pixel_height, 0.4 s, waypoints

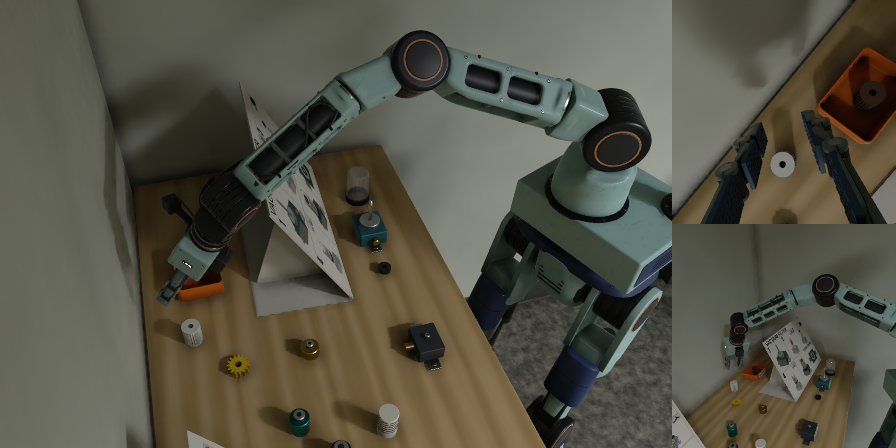R -282 881 741, -47 87 16, 35 2 93, 43. Camera 1001, 0 70 71, 100 -1 0

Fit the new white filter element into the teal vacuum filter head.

R185309097504491507500
